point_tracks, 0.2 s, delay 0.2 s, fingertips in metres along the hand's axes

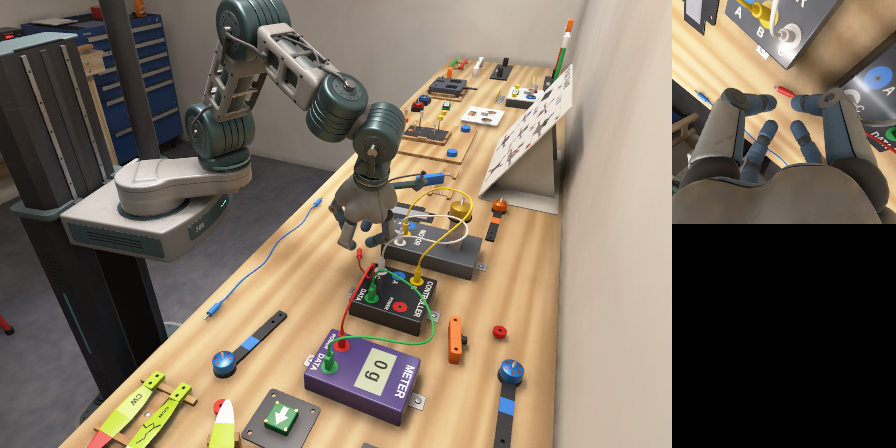R 46 20 872, -8 60 79, -54 64 -54, 34, tips 0 -26 158, 26 0 157, 0 26 157, -26 0 158. Base. Camera 570, 1 -84 -55
0: (366.1, 193.2, 0.777)
1: (364.8, 224.1, 0.887)
2: (350.8, 241.9, 0.858)
3 thumb: (0.000, -0.026, 0.158)
4 index: (0.026, 0.000, 0.157)
5 middle: (0.000, 0.026, 0.157)
6 ring: (-0.026, 0.000, 0.158)
base: (0.000, 0.000, 0.000)

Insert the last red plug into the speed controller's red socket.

0: (363.1, 202.5, 0.802)
1: (366.0, 231.2, 0.911)
2: (350.3, 246.2, 0.889)
3 thumb: (0.000, -0.024, 0.157)
4 index: (0.024, 0.000, 0.156)
5 middle: (0.000, 0.024, 0.156)
6 ring: (-0.022, 0.000, 0.156)
